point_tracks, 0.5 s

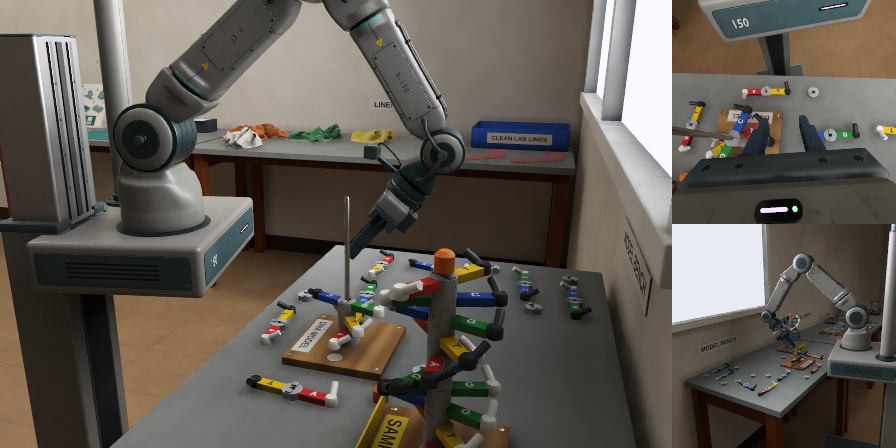R 34 39 1046, -62 71 33, 20 -27 94, 43. Base. Camera 1253, -1 -96 -28
0: (399.9, 195.6, 1.006)
1: (351.5, 250.8, 1.016)
2: (357.5, 239.9, 1.075)
base: (0.000, 0.000, 0.000)

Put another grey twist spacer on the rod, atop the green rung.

0: (350.8, 214.8, 1.103)
1: (307.1, 264.7, 1.116)
2: (315.3, 253.8, 1.174)
